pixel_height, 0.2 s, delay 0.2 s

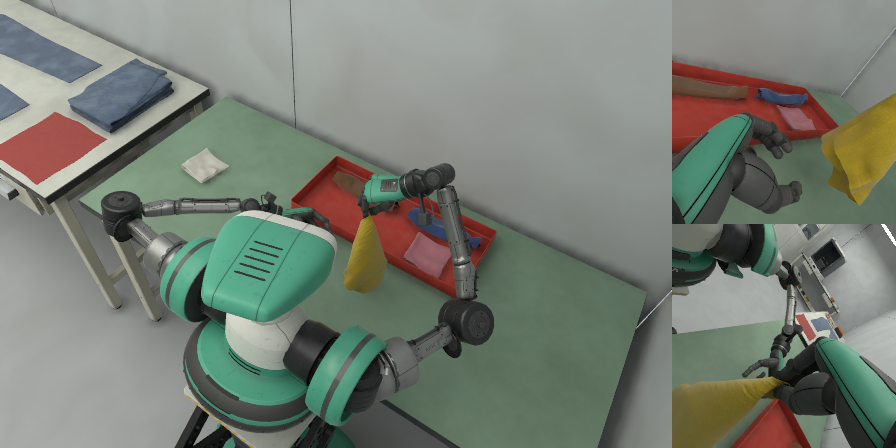R 106 935 850, -19 95 24, -97 -21 7, 0, tips 16 47 124, 25 52 126, 6 46 125, -10 43 56, -22 42 51. L -12 1127 922, 65 47 -60, -68 -1 -74, 36, tips 15 -21 124, 24 -72 126, 6 -72 125, -10 -40 66, -21 -39 59. Base. Camera 1274, 2 76 65, 100 -3 0

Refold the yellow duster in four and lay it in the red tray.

R368212337500477495501t504535479i493478489m498483488r500500500l500500500 L323237153498506499501t500500500r500500500l500500500 B500500500
